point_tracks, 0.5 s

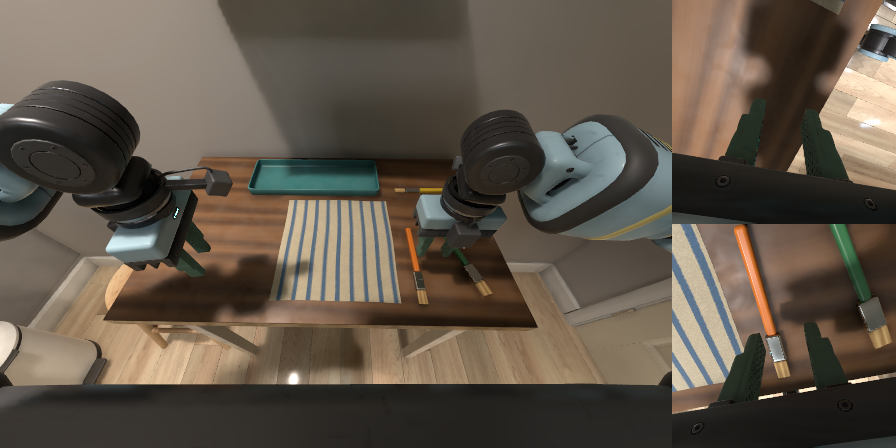R 183 47 417, 1 61 79, 100 1 -2, 36. L -219 54 356, 0 60 80, 13 79 -60, 32. Base. Head 0 53. Camera 427, 0 -60 -80
0: (461.5, 204.9, 0.322)
1: (418.0, 248.0, 0.418)
2: (448.1, 248.5, 0.417)
10: (146.6, 206.9, 0.260)
11: (193.2, 272.0, 0.340)
12: (200.9, 243.0, 0.372)
base: (0.000, 0.000, 0.000)
head: (-0.001, 0.921)

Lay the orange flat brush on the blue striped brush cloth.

0: (461.4, 204.9, 0.322)
1: (417.8, 248.0, 0.417)
2: (447.9, 248.4, 0.417)
10: (151.6, 219.8, 0.276)
11: (192.2, 279.3, 0.356)
12: (204.3, 250.6, 0.387)
head: (0.000, 0.919)
